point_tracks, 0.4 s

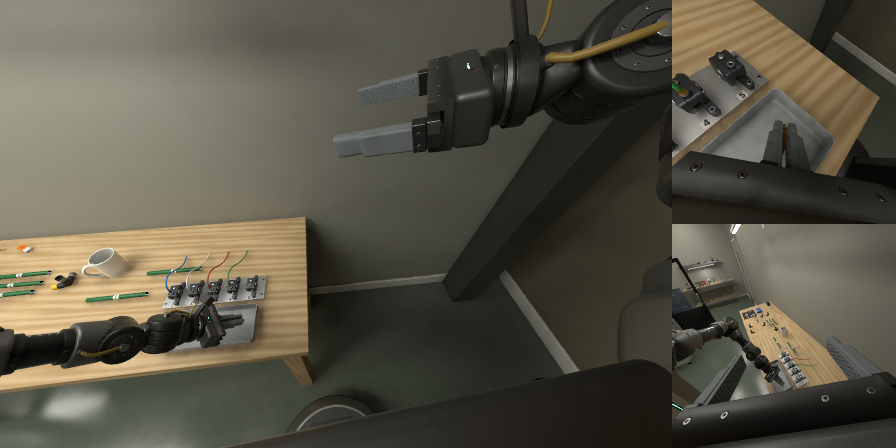R 27 -123 257, -92 0 40, 26 -75 61, 110. L -311 307 716, 53 20 82, 62 57 -54, 6. Base. Head -9 47. Camera 1629, 0 -69 -73
0: (481.2, 91.3, 0.210)
1: (345.1, 146.8, 0.218)
2: (367.9, 93.7, 0.297)
10: (198.9, 325.4, 0.617)
11: (239.2, 322.3, 0.709)
12: (236.1, 315.7, 0.723)
base: (0.000, 0.000, 0.000)
head: (-0.160, 0.814)

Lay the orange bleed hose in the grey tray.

0: (481.4, 91.4, 0.209)
1: (345.0, 146.9, 0.217)
2: (367.9, 93.7, 0.297)
10: (204.5, 327.4, 0.630)
11: (242.9, 323.3, 0.723)
12: (240.5, 318.3, 0.734)
